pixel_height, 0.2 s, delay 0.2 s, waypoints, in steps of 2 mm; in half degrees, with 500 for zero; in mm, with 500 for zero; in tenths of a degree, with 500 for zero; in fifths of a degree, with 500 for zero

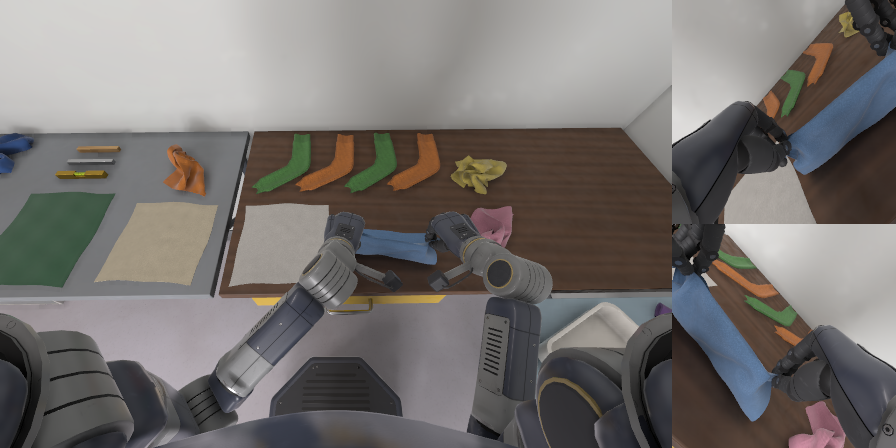R 224 560 313, -1 96 29, -27 -28 92, 0, tips 16 40 125, 22 51 126, 6 51 126, -13 47 122, -28 49 109. L 34 561 313, 0 96 29, -27 28 -92, 0, tips 18 -56 120, 17 -64 127, 5 -39 120, -13 -47 122, -28 -50 109. Base. Head 0 57. Camera 1470, 0 84 54, 100 0 0

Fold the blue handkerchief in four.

R431249446497500500500t505542476i497476488m498486493r500500500l500500500 L349249446498500500500t503476483i503528489m500500499r500499500l500499500 B500500500
